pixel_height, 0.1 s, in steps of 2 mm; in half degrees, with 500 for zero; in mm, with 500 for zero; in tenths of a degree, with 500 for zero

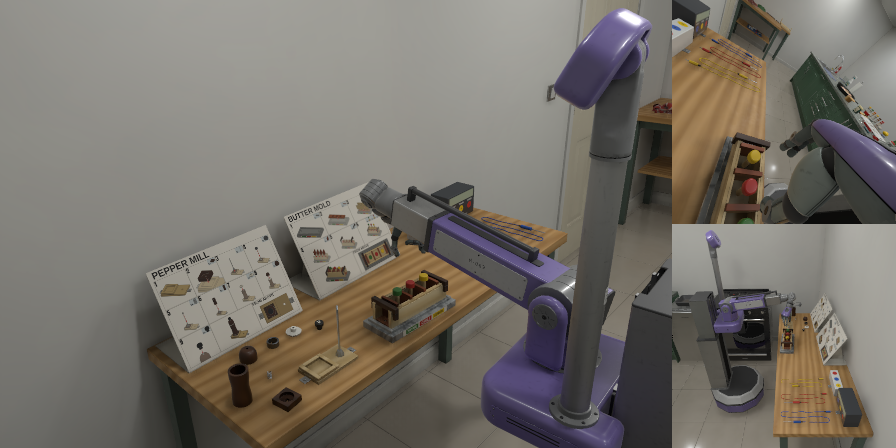R 176 773 1534, -1 100 0, 96 1 27, 65, tips 15 8 122, 23 88 123, 6 87 123, -8 31 78, -18 32 71. Base. Camera 1865, -2 40 91, 100 5 0

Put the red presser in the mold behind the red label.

done
